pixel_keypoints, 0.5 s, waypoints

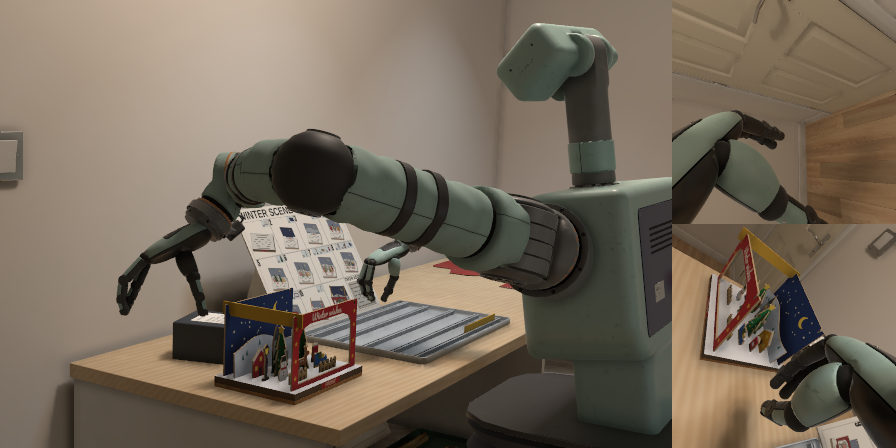R 82 141 1863, -12 99 7, -93 -9 -34, 13, tips 13 27 104, 18 52 105, 3 52 106. L -224 110 1238, 1 97 -25, 98 4 20, 81, tips 13 10 103, 18 -89 104, 3 -90 105. Base. Camera 508, 4 -99 -13

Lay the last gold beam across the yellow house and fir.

R601530570603615569585612578t500500500i500500500m500500500 L332491500367625500289622500t500500500i500500500m500500500 B500500500
